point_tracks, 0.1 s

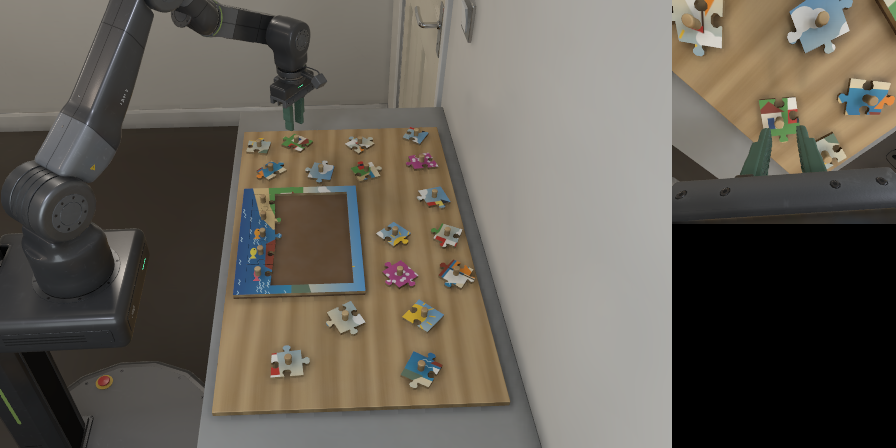R -101 -249 1599, 1 74 67, -58 55 -60, 27. Base. Camera 975, -1 -74 -67
0: (291.0, 76.9, 1.519)
1: (299.5, 116.4, 1.613)
2: (287.4, 125.3, 1.585)
base: (0.000, 0.000, 0.000)

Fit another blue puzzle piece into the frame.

0: (291.7, 76.6, 1.525)
1: (299.8, 115.7, 1.621)
2: (288.3, 124.7, 1.592)
